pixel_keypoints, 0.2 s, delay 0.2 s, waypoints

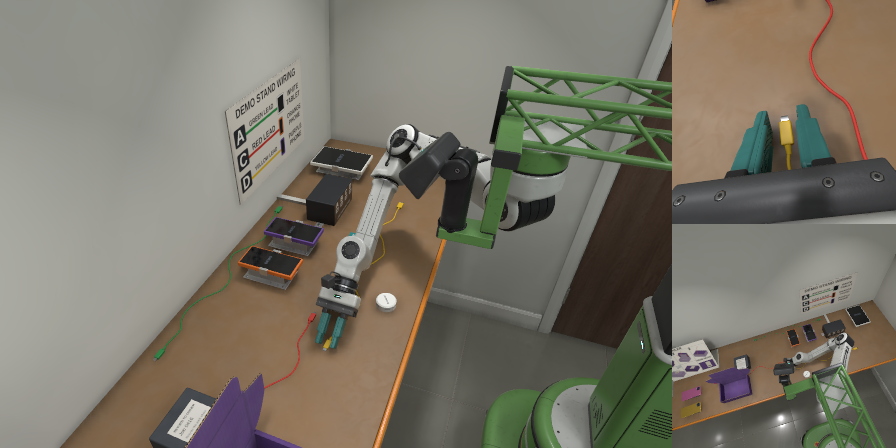R -22 281 1113, -30 93 -20, -92 -23 31, 28. Base. Camera 1740, -1 -79 -61

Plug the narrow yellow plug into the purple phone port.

R505602502494676506487672498 B500500500
